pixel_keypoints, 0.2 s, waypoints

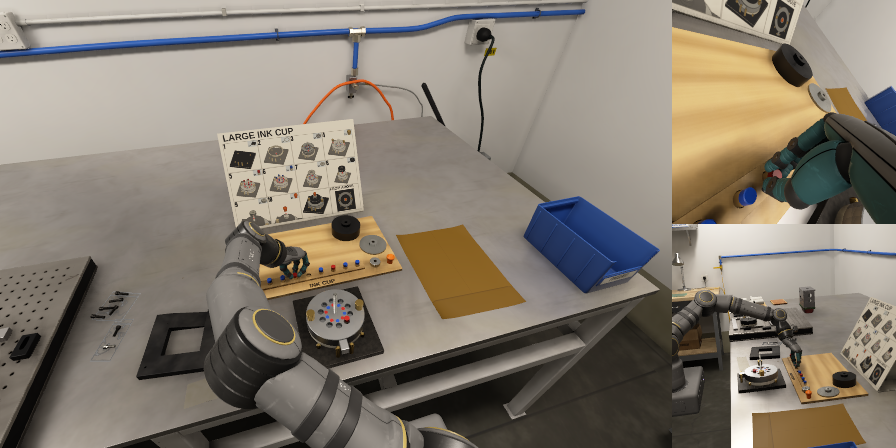R -107 129 817, 0 76 65, 80 -39 46, 5, tips 12 28 104, 20 43 106, 5 47 105. Base. Camera 660, 0 -76 -65

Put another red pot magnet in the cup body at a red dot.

R454514482455568485461564481t501505498i500500499m500499499 B500500500
